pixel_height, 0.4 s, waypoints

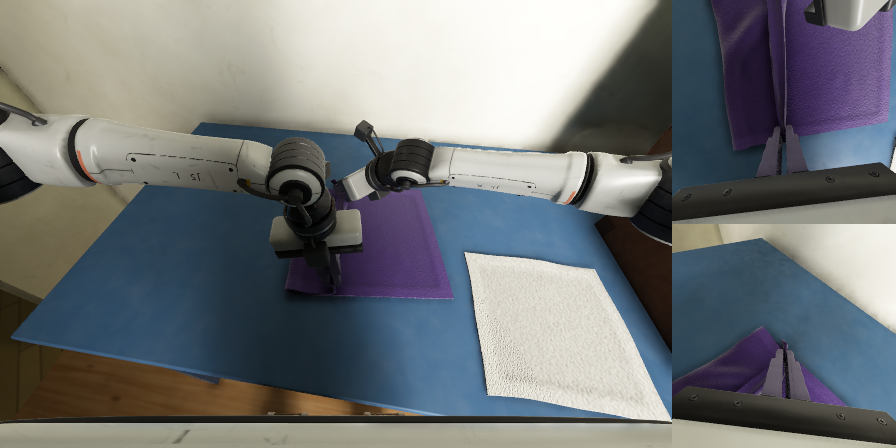R 12 445 469, -42 72 55, 80 0 60, 5. L -7 448 223, 14 99 -1, 99 -14 1, 8. Base. Head 0 52. Camera 480, 0 78 62, 100 0 0

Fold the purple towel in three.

R341187032500500500499 L332278030500500500500 B500500500
